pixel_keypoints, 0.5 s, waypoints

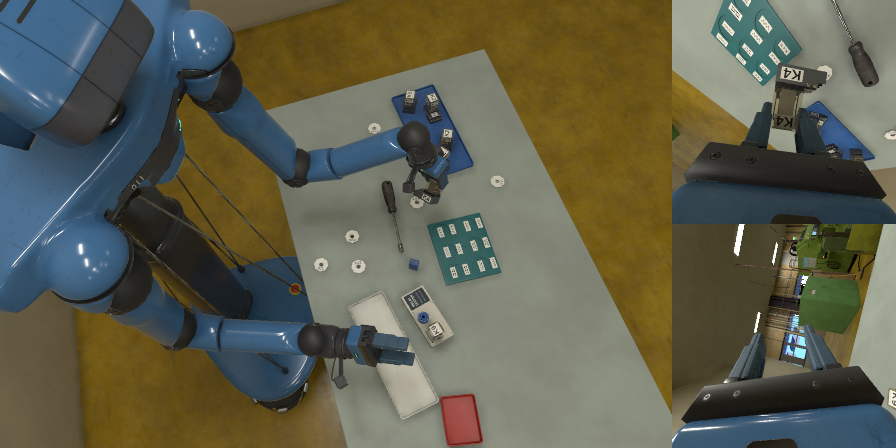R 150 275 1175, 91 3 -41, 29 66 69, 54. L 266 -117 1441, 39 36 85, -70 -48 53, 34. Base. Camera 2294, -9 -41 -91

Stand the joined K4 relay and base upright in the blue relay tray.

R517678500 L573344572590338555596344570 B500500500
